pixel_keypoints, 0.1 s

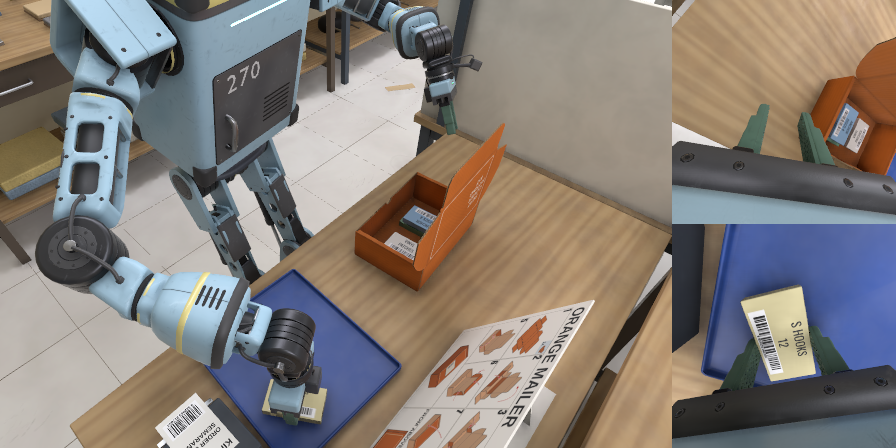R -70 310 784, 0 69 73, 18 -71 68, 57. L 295 -246 1132, 30 89 34, -33 43 -84, 36. Base. Camera 1582, 0 -69 -73

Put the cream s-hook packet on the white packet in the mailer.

R455711492454788495464728490
